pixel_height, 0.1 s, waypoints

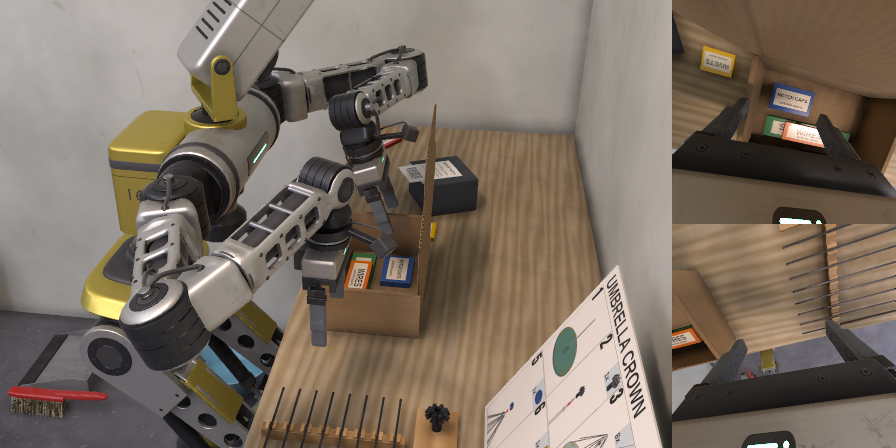R -17 716 1012, 0 100 0, -20 0 -98, 110. L 89 744 1355, 34 94 -5, -13 -1 -99, 96. Base. Camera 858, 0 49 87, 100 1 0

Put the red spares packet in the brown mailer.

R327312143 L398194119500486503494 B500500500
